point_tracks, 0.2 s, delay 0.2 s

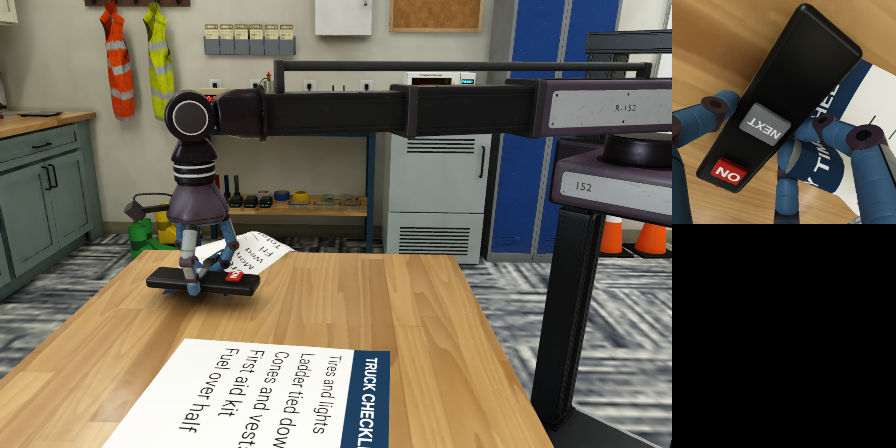R -211 78 785, -1 95 31, 5 -31 95, 36, tips 0 -46 147, 8 13 143, -12 11 142. Camera 1260, 1 -95 -31
0: (196.3, 199.3, 0.747)
1: (196.8, 279.7, 0.759)
2: (207.5, 265.3, 0.812)
3: (0.000, -0.046, 0.147)
4: (0.008, 0.013, 0.143)
5: (-0.012, 0.011, 0.142)

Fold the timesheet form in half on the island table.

0: (212.8, 183.3, 0.844)
1: (214.2, 253.3, 0.862)
2: (220.6, 244.8, 0.901)
3: (0.000, -0.025, 0.142)
4: (-0.002, -0.001, 0.135)
5: (-0.004, 0.002, 0.137)
